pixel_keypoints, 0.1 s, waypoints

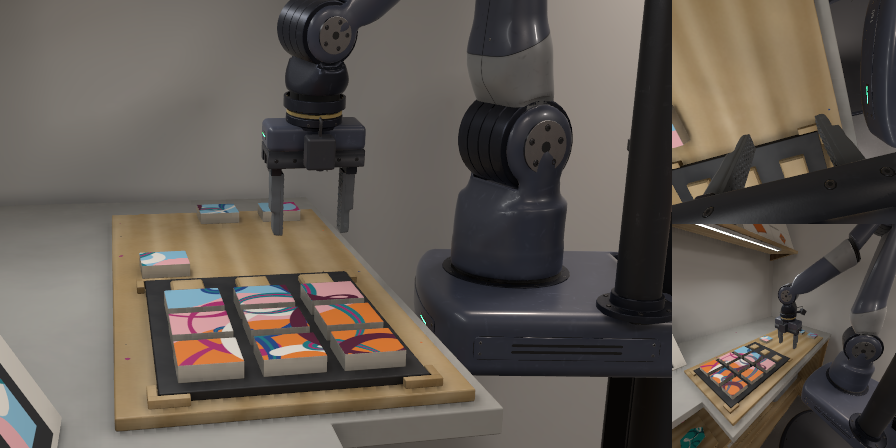R -30 -2 1073, -4 93 35, 97 -4 23, 67. Camera 338, 2 -97 -25

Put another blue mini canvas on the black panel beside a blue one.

R463329588427470582493466581
